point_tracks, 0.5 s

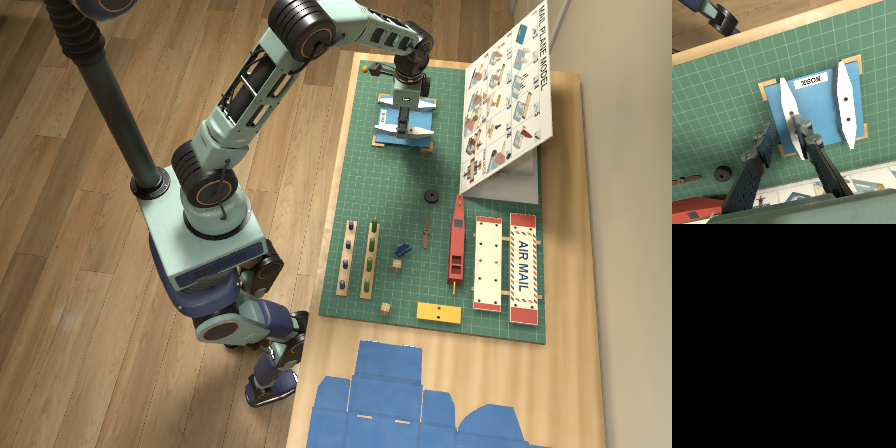R 168 -249 1569, 1 50 87, 14 -86 49, 32. Base. Camera 2176, -1 -50 -87
0: (405.7, 91.9, 1.465)
1: (400.6, 132.5, 1.556)
2: (402.5, 116.3, 1.582)
base: (0.000, 0.000, 0.000)

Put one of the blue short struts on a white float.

0: (387.2, 128.4, 1.385)
1: (380.1, 168.6, 1.477)
2: (382.4, 150.9, 1.503)
